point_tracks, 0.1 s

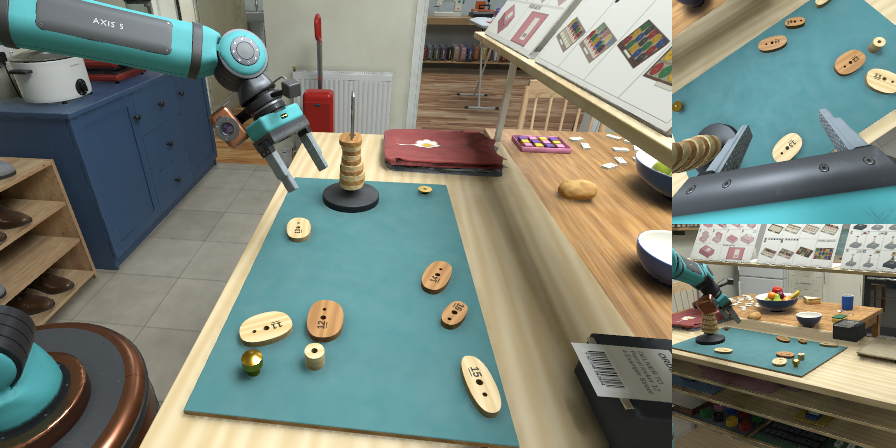R -54 -92 738, 50 84 19, -48 46 -75, 94. Camera 461, 0 -86 -52
0: (270.5, 114.3, 0.715)
1: (321.2, 162.0, 0.781)
2: (287.8, 184.8, 0.696)

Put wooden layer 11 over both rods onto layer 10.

0: (263.4, 138.6, 0.686)
1: (318.7, 190.8, 0.728)
2: (269.1, 213.6, 0.657)
